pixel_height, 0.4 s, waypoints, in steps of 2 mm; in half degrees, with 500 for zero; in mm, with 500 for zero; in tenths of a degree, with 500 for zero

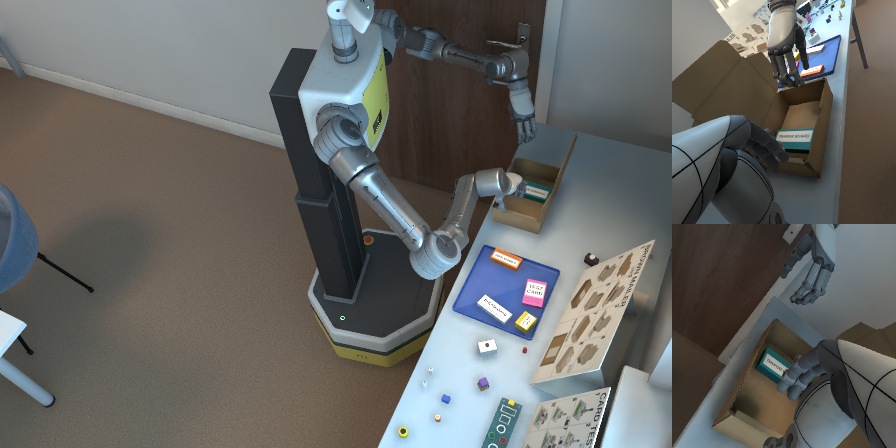R 287 1695 1310, 9 99 -6, 58 0 82, 51, tips 13 18 134, 25 85 135, 7 85 135, -11 86 131. L 360 1670 1586, 0 100 0, -22 0 98, 75, tips 11 -5 134, 25 -96 136, 7 -97 135, -11 -97 131. Base. Camera 2587, -12 79 60, 99 15 0

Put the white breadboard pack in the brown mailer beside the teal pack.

R494238442500511501501t500499500i500500500m500501500r500500500 L517130458500500500501t500499500i500500500m500500500r500500500 B500500500
